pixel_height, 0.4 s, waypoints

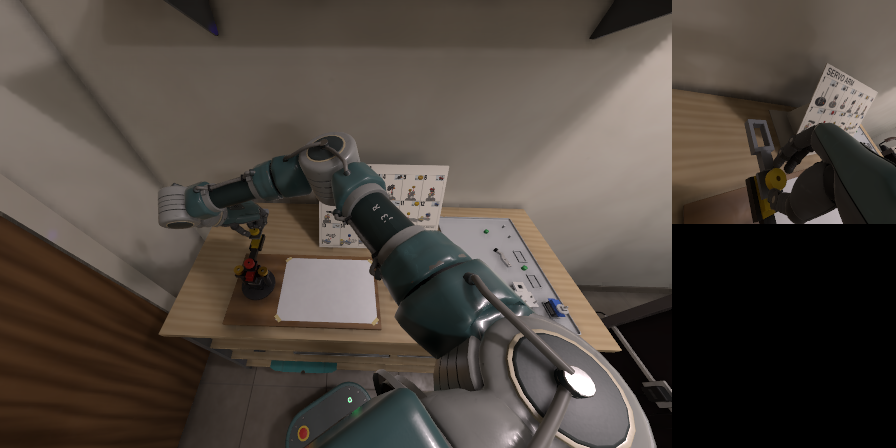R -242 510 409, 5 100 6, 68 -8 73, 25, tips 15 27 124, 24 65 126, 6 68 125, -10 43 56, -22 41 51. Base. Head -29 50. Camera 696, 0 77 64, 100 0 0

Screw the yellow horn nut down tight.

R253227186500403500505t500497500i499504500m500501500r500498504l501498504 B500500500 E500500
